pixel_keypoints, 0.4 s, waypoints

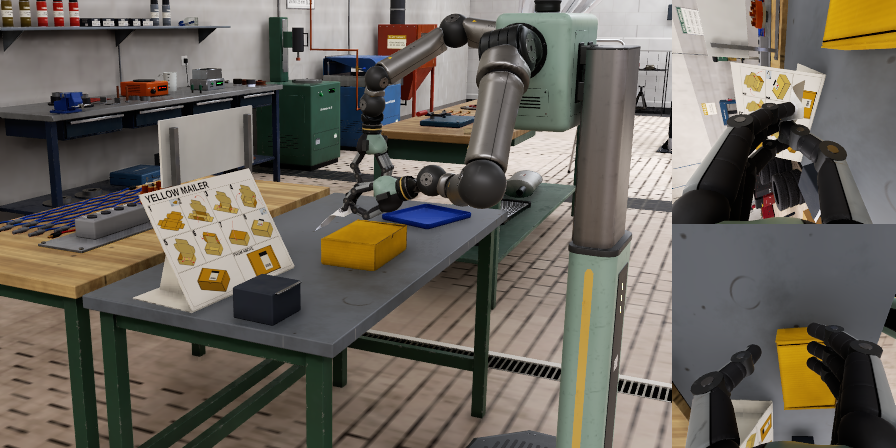R 106 -131 2479, -1 97 25, 90 11 -41, 53, tips 0 -36 145, 23 35 147, 0 35 147, -23 35 147. L 38 -49 2086, -84 24 48, 31 95 6, 0, tips 0 4 144, 23 2 144, 0 -9 147, -23 3 144. Base. Camera 661, 0 -97 -24

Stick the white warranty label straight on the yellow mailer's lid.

R534376500524433499544436501t500501500i500500500m500500500r500500500 L560446525522470525519459525t500492496i500500500m500513494r500501499 B500500500
